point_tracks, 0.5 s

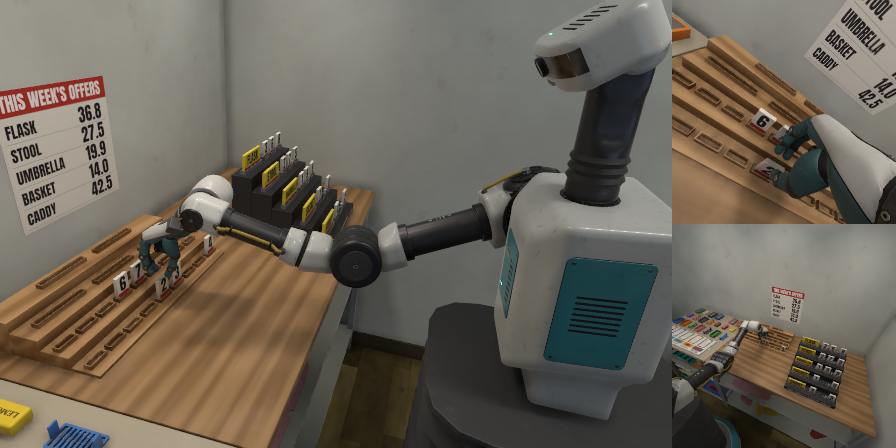R -382 100 932, -16 89 42, -96 -24 15, 20, tips 15 29 124, 24 64 126, 7 64 126, -10 40 66, -21 39 59. Base. Camera 619, 9 -89 -44
0: (159.0, 219.5, 0.881)
1: (167.9, 271.2, 0.929)
2: (151.6, 266.5, 0.935)
3: (0.015, 0.029, 0.124)
4: (0.024, 0.064, 0.126)
5: (0.007, 0.064, 0.126)
6: (-0.010, 0.040, 0.066)
7: (-0.021, 0.039, 0.059)
base: (0.000, 0.000, 0.000)

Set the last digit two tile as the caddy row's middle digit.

0: (159.1, 220.1, 0.883)
1: (167.8, 271.6, 0.931)
2: (151.5, 266.9, 0.937)
3: (0.015, 0.030, 0.124)
4: (0.024, 0.065, 0.126)
